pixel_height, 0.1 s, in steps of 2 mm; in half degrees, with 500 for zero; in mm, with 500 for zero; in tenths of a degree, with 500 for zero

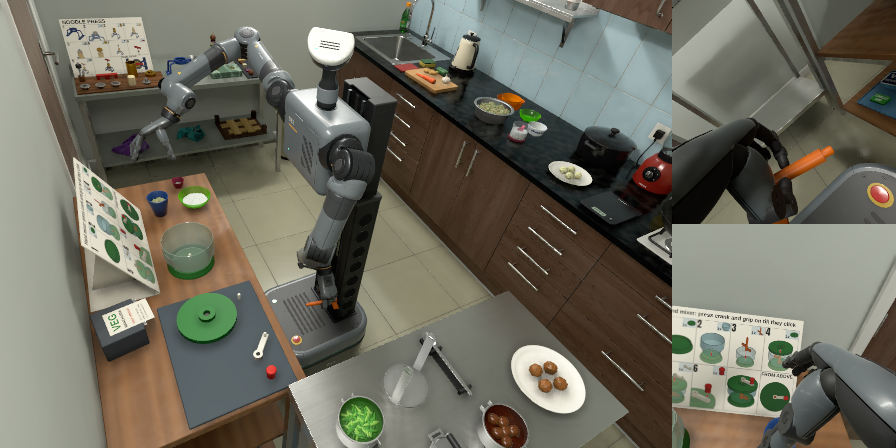R -515 839 1205, 10 87 -48, -98 -1 -21, 96, tips 17 -13 122, 29 106 123, 6 107 125, -18 107 121. L 111 1391 1075, 1 100 -1, -39 1 92, 5, tips 17 -28 108, 25 -54 109, 6 -45 63, -14 -43 56. Base. Camera 1892, 8 66 75, 99 -12 0

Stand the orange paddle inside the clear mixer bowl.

R153156527 L323301258500500500495t501498498i499506497m500500500r500500500 B500500500
